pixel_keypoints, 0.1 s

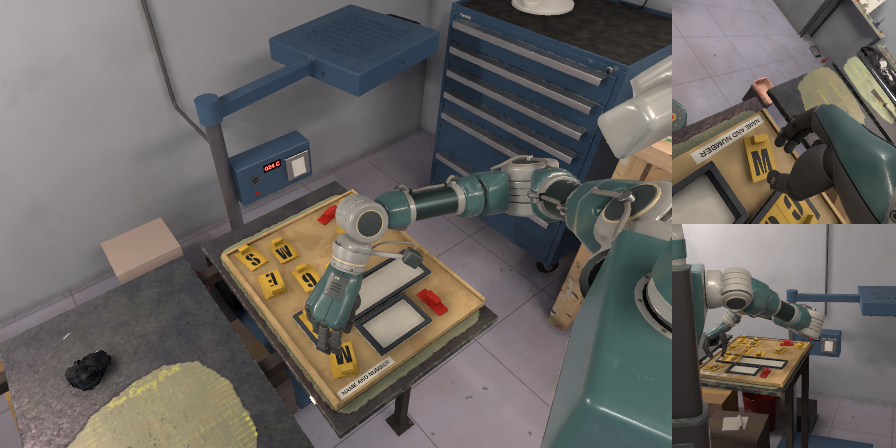R 9 200 853, 3 72 69, -49 61 -62, 29, tips 15 25 125, 24 69 126, 7 69 125, -10 40 66, -21 39 60. Camera 808, -4 -72 -69

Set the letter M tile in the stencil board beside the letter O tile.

R505621480509663487505704476t500500500i500500500m500500500r500500500l500500500
